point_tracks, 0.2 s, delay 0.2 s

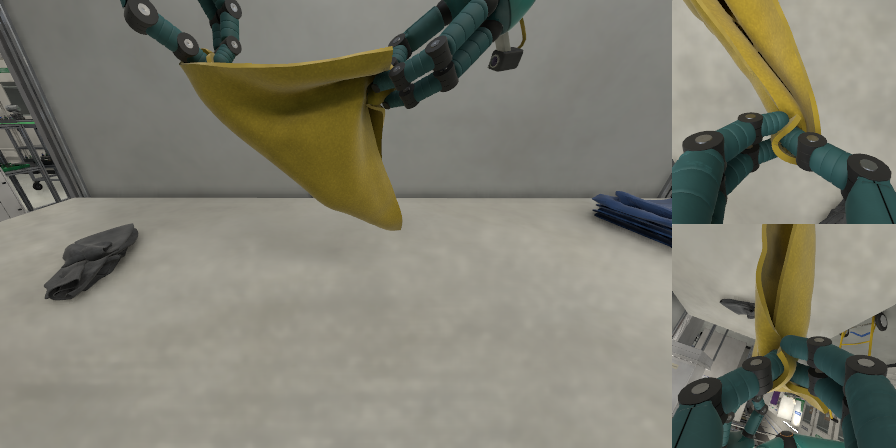R 54 -142 248, -75 60 28, 28 67 -68, 0, tips 0 -5 142, 12 6 144, -12 7 145. L -128 -164 244, 29 85 44, -59 52 -62, 0, tips 0 5 142, 12 -4 144, -12 -7 144. Base. Head 0 25. Camera 1059, 0 -91 -42
0: (496.2, -16.8, 0.214)
1: (382.9, 82.3, 0.255)
2: (391.2, 87.8, 0.241)
3: (0.000, -0.005, 0.142)
4: (0.012, 0.006, 0.144)
5: (-0.012, 0.007, 0.145)
10: (130.9, -109.9, 0.192)
11: (199.7, 62.9, 0.238)
12: (217.7, 60.9, 0.251)
13: (0.000, 0.005, 0.142)
14: (0.012, -0.004, 0.144)
15: (-0.012, -0.007, 0.144)
base: (0.000, 0.000, 0.000)
head: (0.001, 0.436)

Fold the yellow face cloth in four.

0: (464.9, 0.1, 0.218)
1: (368.7, 108.5, 0.265)
2: (375.4, 113.0, 0.249)
3: (0.000, 0.017, 0.128)
4: (0.012, -0.011, 0.135)
5: (-0.012, -0.012, 0.134)
10: (112.1, -124.7, 0.189)
11: (196.3, 47.6, 0.232)
12: (212.9, 46.7, 0.246)
13: (0.000, -0.016, 0.128)
14: (0.012, 0.012, 0.135)
15: (-0.012, 0.013, 0.134)
